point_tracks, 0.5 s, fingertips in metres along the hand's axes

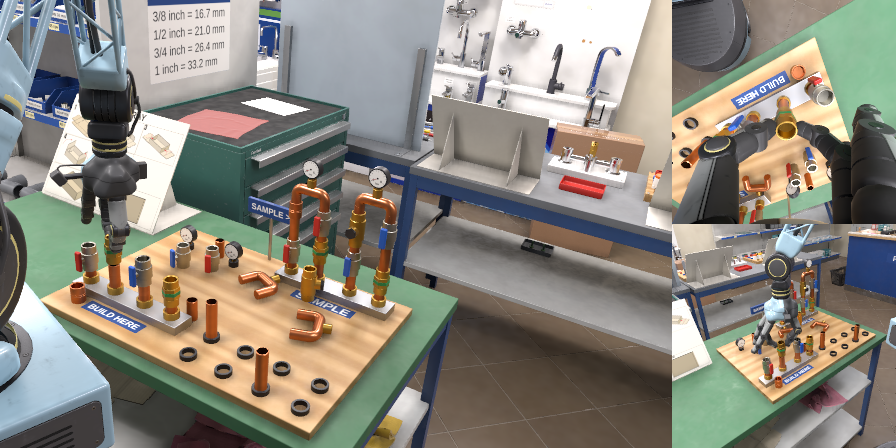R -435 26 1153, -13 89 44, -52 -44 73, 22, tips 0 -21 175, 30 102 174, 0 24 177, -30 95 176. Base. Camera 718, 9 -90 -42
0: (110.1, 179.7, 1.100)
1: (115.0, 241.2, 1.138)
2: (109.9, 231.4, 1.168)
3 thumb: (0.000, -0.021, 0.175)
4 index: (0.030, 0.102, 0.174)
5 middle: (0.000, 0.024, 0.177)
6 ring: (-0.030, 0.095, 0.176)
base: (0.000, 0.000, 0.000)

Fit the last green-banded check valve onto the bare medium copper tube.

0: (110.5, 185.3, 1.104)
1: (114.7, 244.4, 1.148)
2: (111.4, 238.0, 1.167)
3 thumb: (0.000, 0.006, 0.163)
4 index: (0.030, 0.107, 0.171)
5 middle: (0.000, -0.016, 0.157)
6 ring: (-0.030, 0.095, 0.177)
